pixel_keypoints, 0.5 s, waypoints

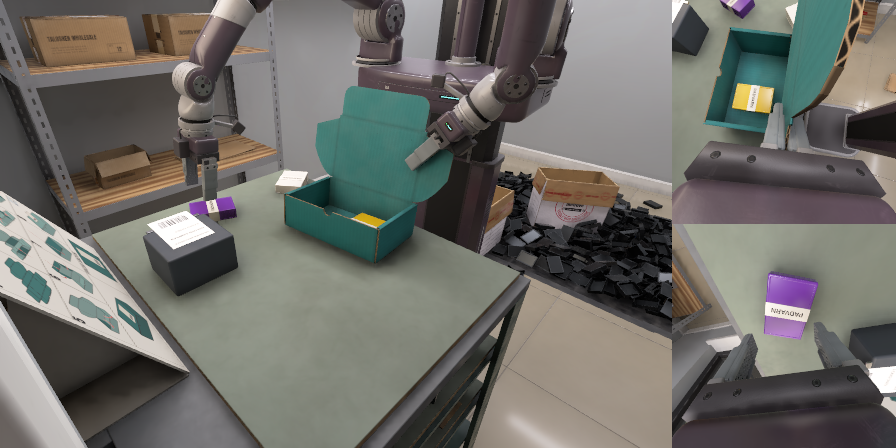R -303 -83 842, -12 86 49, 67 44 -60, 80. L 160 -126 763, -61 51 61, 59 -22 78, 7. Base. Camera 449, 1 -86 -51

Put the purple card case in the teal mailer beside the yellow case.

R352372499361437513365464490 L626346501579405497576407504 B500500500
